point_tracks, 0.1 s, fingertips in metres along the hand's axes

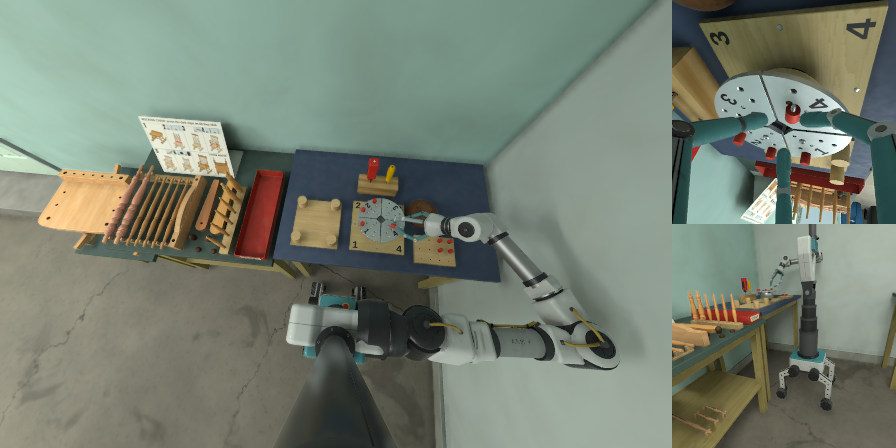R 263 -3 922, -51 -5 86, -65 67 -35, 38, tips 0 -26 200, 22 13 200, -22 12 199. Base. Camera 1852, -1 -36 -93
0: (423.6, 223.8, 0.818)
1: (402.8, 217.7, 0.932)
2: (395.0, 227.2, 0.912)
3 thumb: (0.000, -0.026, 0.200)
4 index: (0.022, 0.013, 0.200)
5 middle: (-0.022, 0.012, 0.199)
base: (0.000, 0.000, 0.000)

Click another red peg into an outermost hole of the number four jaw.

0: (419.1, 220.0, 0.811)
1: (400.2, 215.5, 0.927)
2: (395.6, 228.2, 0.915)
4 index: (0.023, 0.013, 0.200)
